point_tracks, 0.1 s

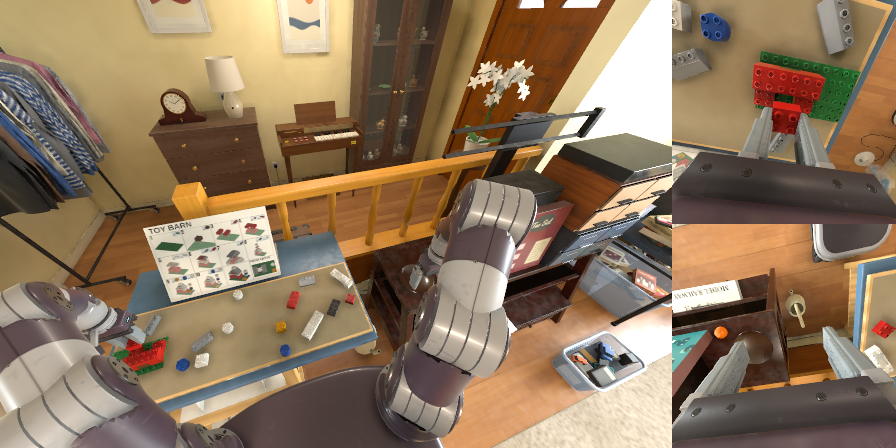R 301 184 738, 0 73 69, -96 20 -22, 94. L -610 350 674, 2 73 69, -95 24 -22, 30. Base. Camera 821, 0 -73 -69
0: (437.9, 256.0, 0.655)
1: (441.1, 274.5, 0.750)
2: (411.1, 283.3, 0.725)
10: (102.8, 322.4, 0.591)
11: (122.3, 342.2, 0.668)
12: (141.6, 336.3, 0.679)
base: (0.000, 0.000, 0.000)

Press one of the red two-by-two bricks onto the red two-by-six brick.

0: (437.9, 256.1, 0.655)
1: (441.1, 274.5, 0.750)
2: (411.1, 283.3, 0.726)
10: (92.6, 328.6, 0.592)
11: (118.6, 345.9, 0.672)
12: (126.5, 343.5, 0.676)
